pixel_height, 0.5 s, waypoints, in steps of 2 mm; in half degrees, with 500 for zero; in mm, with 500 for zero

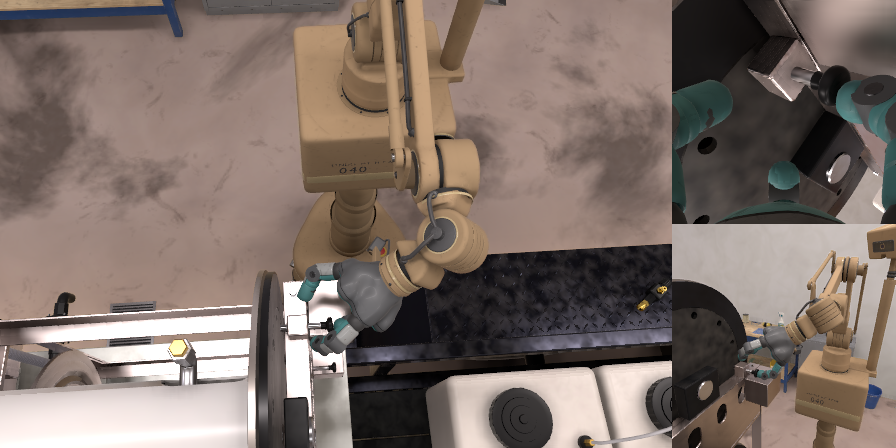R 6 764 170, -73 60 -32, 54 22 -81, 67, tips 0 -44 119, 38 22 119, -38 22 119. Camera 2374, 2 92 38, 100 -3 0

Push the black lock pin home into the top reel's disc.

R319318805500500500499i498499500m499500500
